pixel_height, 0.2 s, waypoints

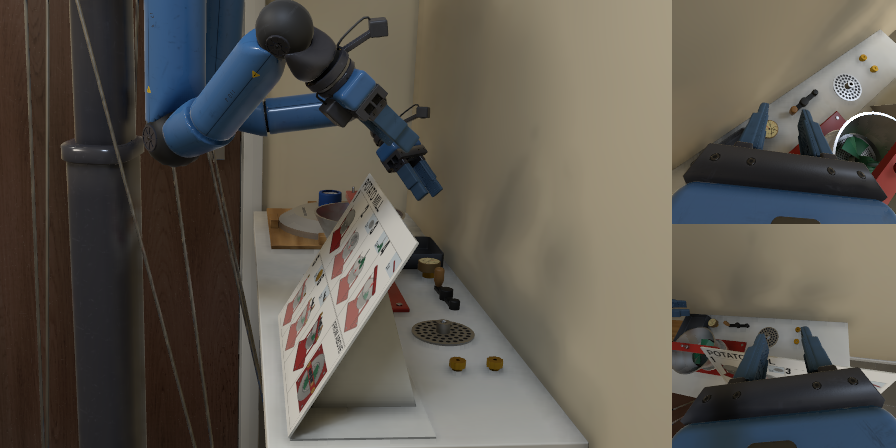R 94 174 1148, 71 64 28, 37 0 -93, 47. L 198 352 1615, 55 70 -46, -64 0 -77, 43. Base. Camera 537, 1 26 97, 100 -4 0

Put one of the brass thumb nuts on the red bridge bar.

R397136363 B501503427
